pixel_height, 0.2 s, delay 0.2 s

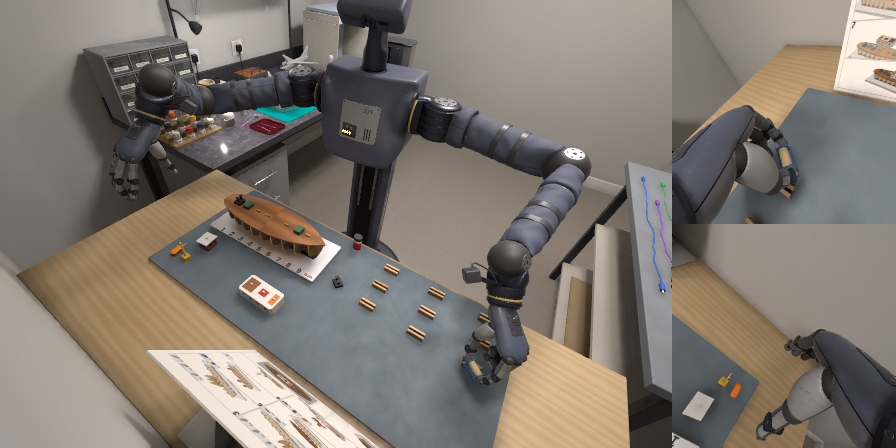R -405 436 594, 0 100 0, -45 0 -89, 96, tips 15 -12 123, 21 106 124, 4 106 125, -13 107 122, -28 104 102. L 310 599 255, -32 94 -13, -31 3 95, 15, tips 15 -27 124, 15 -70 125, 6 -44 68, -10 -40 60, -21 -40 55. Base. Camera 671, 4 67 74, 100 -6 0

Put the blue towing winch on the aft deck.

R152181234t500500500 L429322109500516500486t501487497i502514497m500500497r500499497l500499498 B500500500
